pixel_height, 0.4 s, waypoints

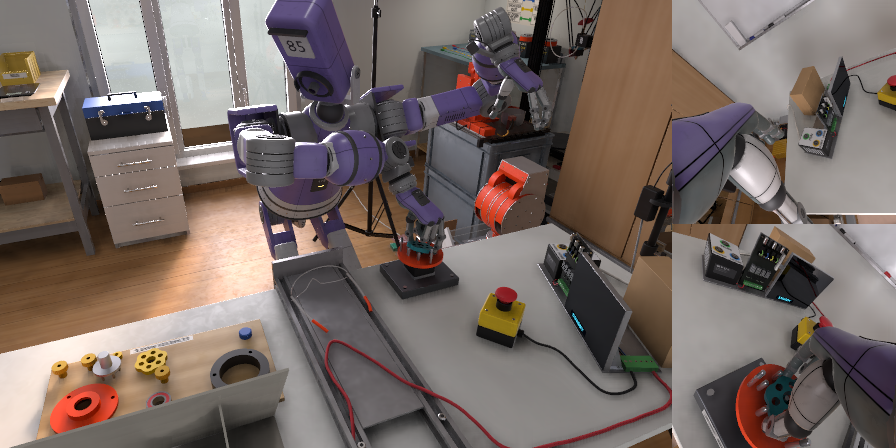R 198 593 926, -2 100 -4, 74 -1 -67, 34, tips 16 12 124, 15 76 126, 6 45 62, -10 43 56. L 427 353 1104, 0 100 0, -69 0 72, 96, tips 15 12 123, 21 -106 124, 4 -106 125, -13 -107 122. Base. Camera 688, -1 50 87, 100 1 0

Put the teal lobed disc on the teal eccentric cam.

R423243098500500500485t500504500i500497500m500500500r500500500 L515118335 B500500500
